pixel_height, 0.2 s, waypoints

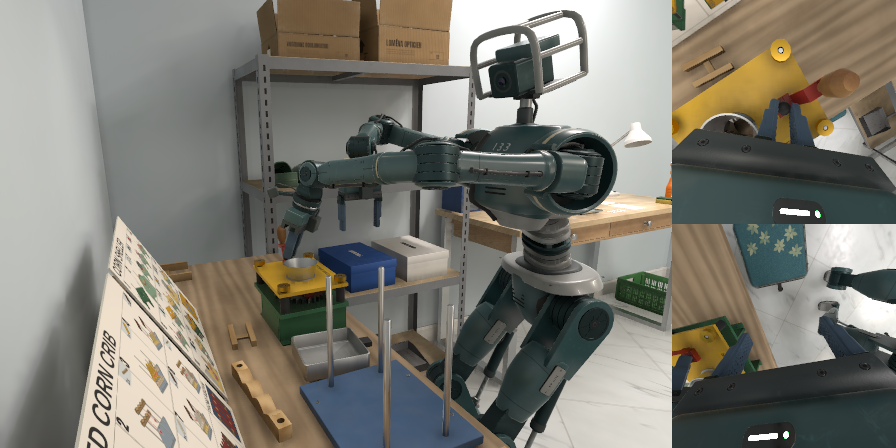R 61 263 1161, -1 100 0, 91 0 40, 94. L -120 301 1031, -33 93 12, 34 0 94, 17. Base. Camera 455, 0 22 98, 100 2 0

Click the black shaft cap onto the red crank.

R359224191500500500500 L290257139500500499484 B500500500
